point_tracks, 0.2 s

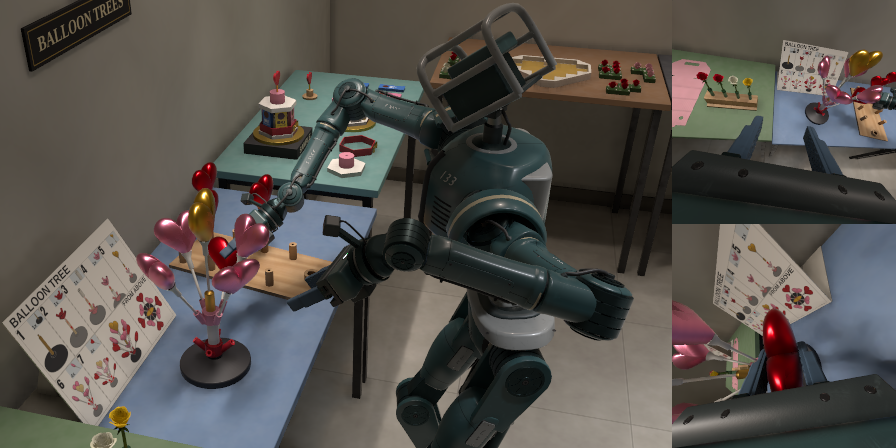R -260 77 1887, -72 67 -18, 5 31 95, 38. L -49 108 1259, -73 37 58, 39 -47 79, 57. Base. Camera 1217, 1 -86 -51
0: (263.5, 221.3, 1.908)
1: (224.6, 251.6, 1.859)
2: (229.0, 258.2, 1.914)
10: (360.3, 264.8, 1.190)
11: (314.4, 278.0, 1.290)
12: (294.1, 303.9, 1.228)
base: (0.000, 0.000, 0.000)

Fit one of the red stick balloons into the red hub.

0: (262.8, 226.0, 1.903)
1: (223.6, 256.7, 1.856)
2: (228.3, 262.9, 1.909)
